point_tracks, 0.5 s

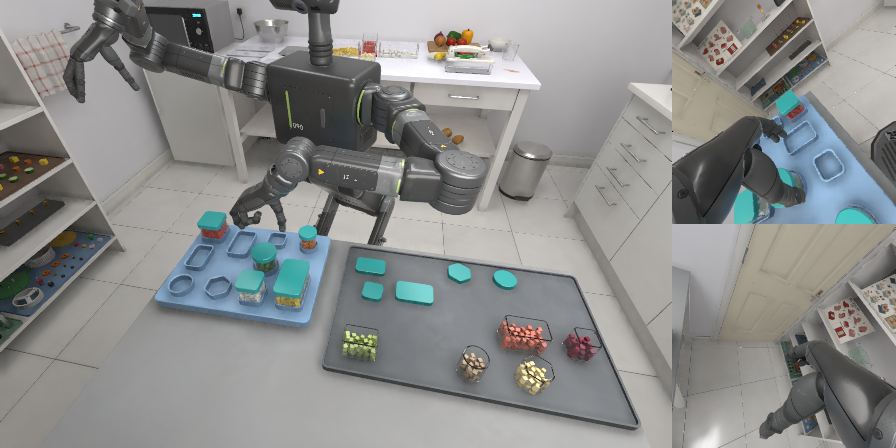R -534 -311 787, 0 76 65, -77 41 -48, 96, tips 15 -12 123, 21 106 124, 4 106 125, -13 107 122, -28 104 102. L -176 1 803, 0 76 65, 98 12 -14, 82, tips 15 1 124, 24 -96 126, 6 -96 125, -10 -41 66, -22 -39 60. Base. Camera 644, 0 -76 -65
0: (82.0, 32.4, 0.709)
1: (133.5, 84.9, 0.814)
2: (78.9, 96.0, 0.759)
3: (0.015, -0.012, 0.123)
4: (0.021, 0.106, 0.124)
5: (0.004, 0.106, 0.125)
6: (-0.013, 0.107, 0.122)
7: (-0.028, 0.104, 0.102)
10: (253.7, 181.3, 0.725)
11: (282.0, 226.2, 0.796)
12: (241.2, 221.1, 0.810)
13: (0.015, 0.001, 0.124)
14: (0.024, -0.096, 0.126)
15: (0.006, -0.096, 0.125)
16: (-0.010, -0.041, 0.066)
17: (-0.022, -0.039, 0.060)
base: (0.000, 0.000, 0.000)

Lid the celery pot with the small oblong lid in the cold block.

0: (82.6, 32.2, 0.709)
1: (134.0, 84.8, 0.814)
2: (79.5, 95.7, 0.758)
10: (318.3, 190.0, 0.702)
11: (341.8, 235.3, 0.772)
12: (298.8, 229.7, 0.787)
17: (-0.021, -0.039, 0.060)
